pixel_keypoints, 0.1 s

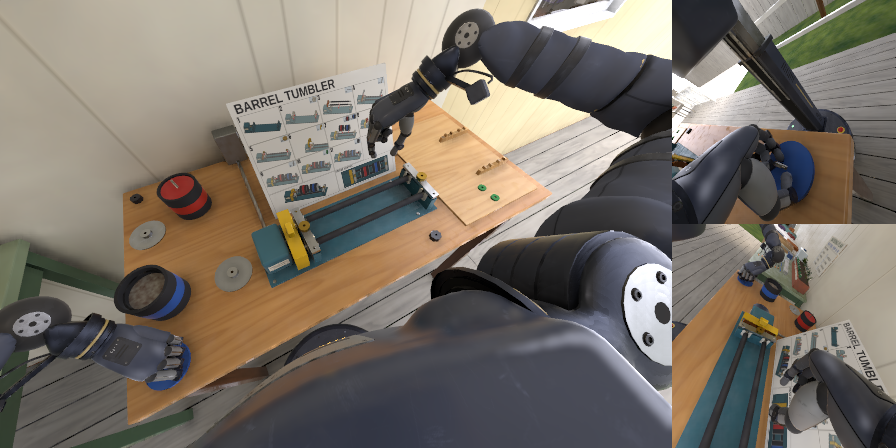R 109 -164 507, 0 52 85, -99 14 -8, 17, tips 15 24 125, 16 69 126, 7 43 74, -9 40 66, -21 39 59. L -343 286 461, 0 52 85, -94 -29 18, 8, tips 18 -31 107, 18 -64 108, 6 -44 74, -10 -40 66, -22 -39 59. Base. Camera 1387, 0 -52 -85

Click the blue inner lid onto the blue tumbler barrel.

R559312500556389500538392499t500499500i500500500m500500500r500500500l500500499 L286706500326700501340711499t500500500i500500500m500500500r500500500l501500500 B500500500
